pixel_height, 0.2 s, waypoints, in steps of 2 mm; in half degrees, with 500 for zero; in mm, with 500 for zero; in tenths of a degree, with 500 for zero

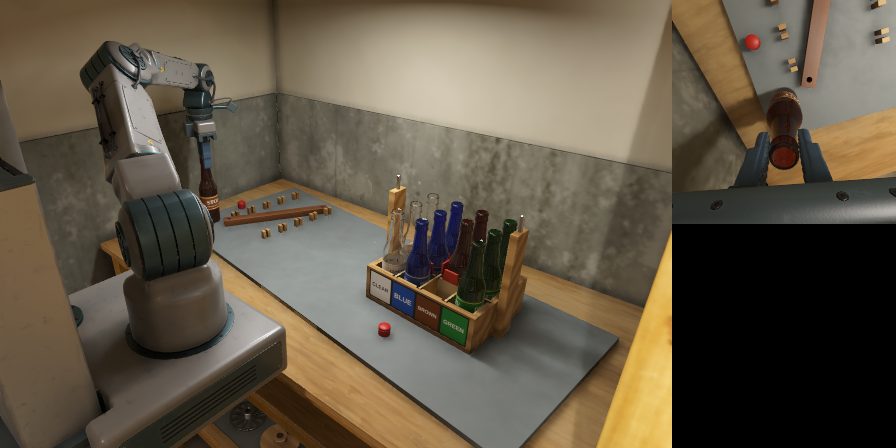R -355 437 1266, 0 100 0, 49 0 -87, 27. Base. Camera 1477, 0 44 90, 100 0 0

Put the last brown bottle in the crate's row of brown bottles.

R204156527500500500490 B500500500
